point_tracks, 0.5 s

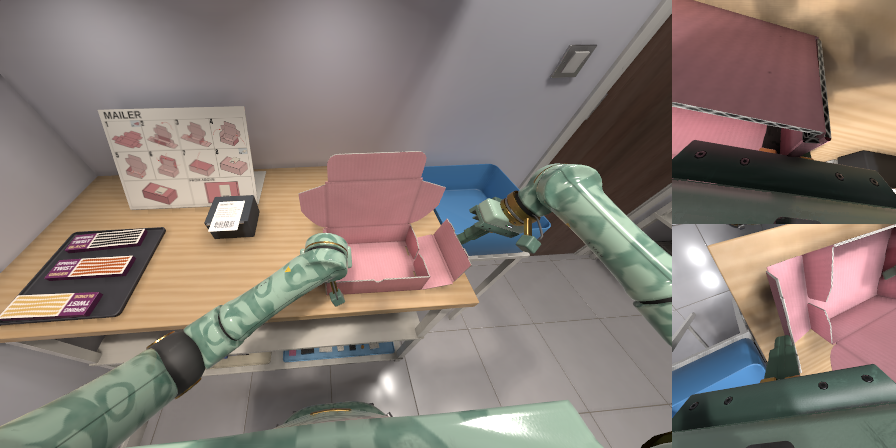R 312 36 562, -39 48 78, -92 -23 -32, 0. L -26 93 608, -4 16 99, -100 5 -5, 9. Base. Head -5 49. Camera 544, 0 -66 -75
0: (510.2, 212.1, 0.468)
1: (464.7, 238.3, 0.565)
2: (458.7, 236.6, 0.559)
10: (325.0, 257.4, 0.490)
11: (319.8, 258.1, 0.608)
12: (330.7, 257.5, 0.609)
base: (0.000, 0.000, 0.000)
head: (-0.081, 0.851)

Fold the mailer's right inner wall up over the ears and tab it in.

0: (501.6, 222.0, 0.482)
1: (453.0, 244.8, 0.583)
2: (437.0, 231.6, 0.540)
10: (324.7, 259.4, 0.498)
11: (319.9, 259.4, 0.616)
12: (330.2, 258.8, 0.617)
base: (0.000, 0.000, -0.001)
